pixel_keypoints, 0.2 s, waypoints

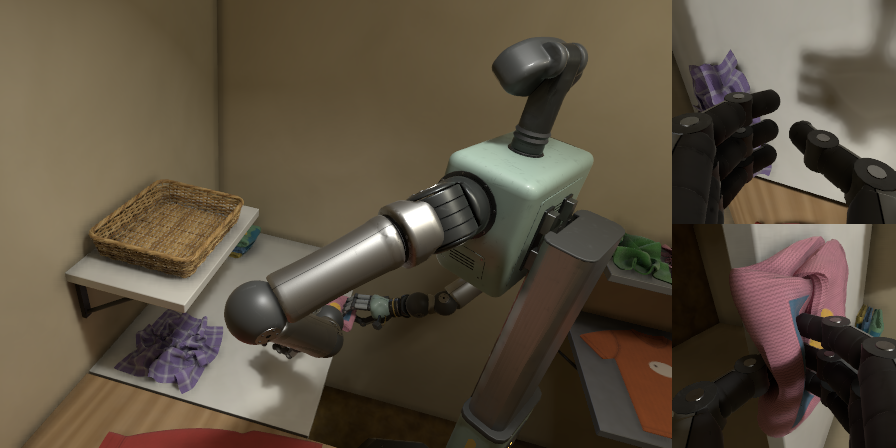R 41 291 1463, -91 19 37, -34 -85 -40, 4, tips 0 -8 143, 23 16 147, 0 14 148, -23 16 147. L -163 312 1192, -61 38 70, 52 85 -1, 7, tips 0 13 145, 23 -12 147, 0 -12 147, -23 -12 147. Base. Camera 1833, 13 -84 -53

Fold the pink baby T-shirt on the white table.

R546625500515642505509623496t500477503i500507500m500512498r500507500 L463660500442682500434665500t500501500i500500500m500500500r500500500 B500500500
